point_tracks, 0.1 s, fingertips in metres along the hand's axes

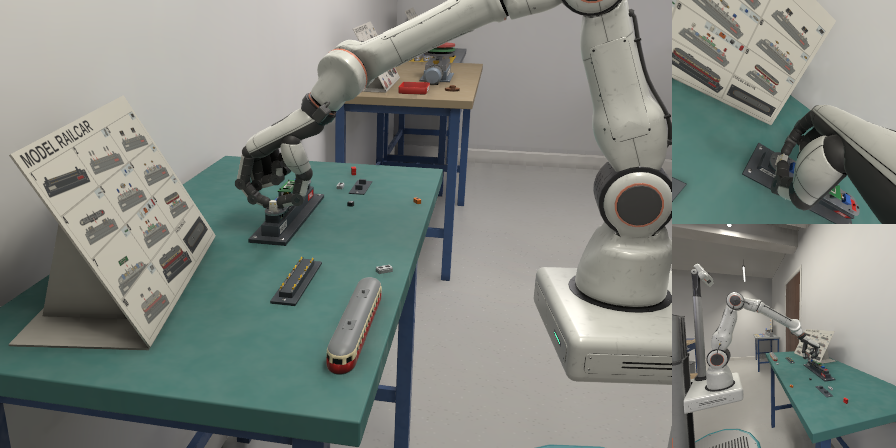R -116 -30 1359, 0 94 34, -97 -9 24, 2, tips 25 49 154, 27 81 156, 9 63 90, -14 60 80, -31 59 73. Base. Camera 485, 0 -94 -34
0: (271.4, 144.3, 1.318)
1: (278.5, 207.5, 1.357)
2: (267.6, 206.5, 1.362)
3 thumb: (0.025, 0.049, 0.154)
4 index: (0.027, 0.081, 0.156)
5 middle: (0.009, 0.063, 0.090)
6 ring: (-0.014, 0.060, 0.080)
7 little: (-0.031, 0.059, 0.073)
base: (0.000, 0.000, 0.000)

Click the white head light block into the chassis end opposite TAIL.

0: (272.1, 146.8, 1.319)
1: (278.8, 209.9, 1.358)
2: (268.7, 208.9, 1.363)
3 thumb: (0.028, 0.071, 0.143)
4 index: (0.030, 0.061, 0.144)
5 middle: (0.009, 0.064, 0.090)
6 ring: (-0.015, 0.060, 0.081)
7 little: (-0.031, 0.059, 0.074)
